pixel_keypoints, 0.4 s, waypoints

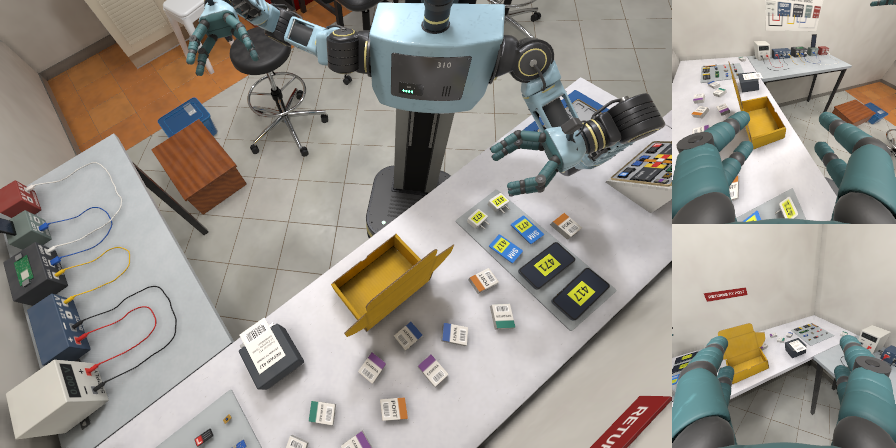R -246 -365 751, 17 95 -27, -97 20 10, 112, tips 19 -66 131, 19 66 131, -19 66 131, -19 -66 131. L 350 -111 704, -86 35 38, -20 -90 38, 71, tips 19 44 131, 19 -43 132, -19 -43 132, -19 43 132. Base. Camera 962, -13 -43 -89

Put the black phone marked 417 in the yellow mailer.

R383186500416238500359261500 L763430527689451539716508536t500504500i500496500m500496500r500504500 B500500500
